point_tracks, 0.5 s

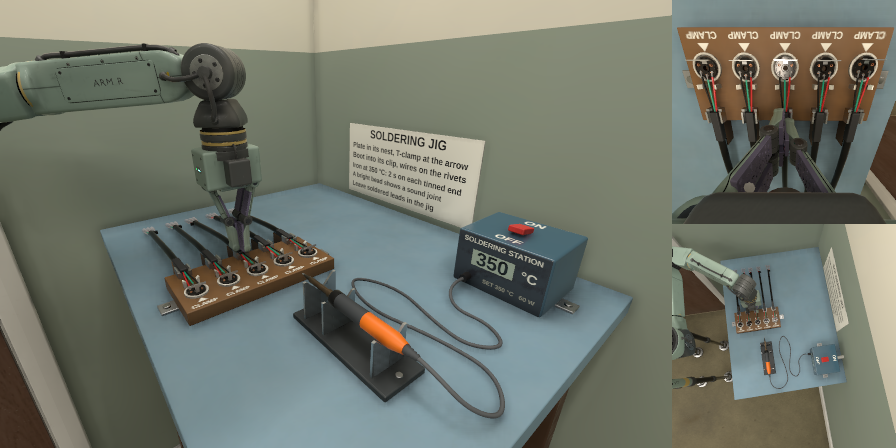R -159 25 558, 1 92 39, -79 25 -57, 0. Base. Camera 283, 0 -92 -38
0: (226.7, 164.8, 0.512)
1: (242.2, 236.6, 0.564)
2: (230.5, 239.9, 0.553)
base: (0.000, 0.000, 0.000)

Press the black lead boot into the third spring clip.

0: (225.9, 149.6, 0.502)
1: (252.6, 221.3, 0.565)
2: (216.7, 230.5, 0.531)
